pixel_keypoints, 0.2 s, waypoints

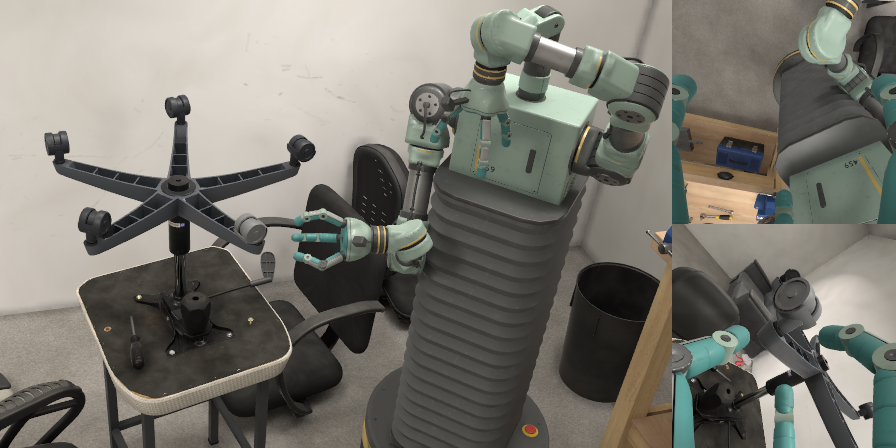R -76 31 1842, -99 -2 -11, -4 -88 47, 64, tips 0 -40 147, 35 20 147, -34 20 147. L 268 -145 1704, -8 82 56, -88 -32 34, 142, tips 0 82 147, 71 -41 147, -71 -41 147. Camera 2167, 8 -82 -56

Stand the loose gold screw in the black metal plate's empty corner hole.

R518533506463557507462508505t500500500i500500500m501499500 L645319507
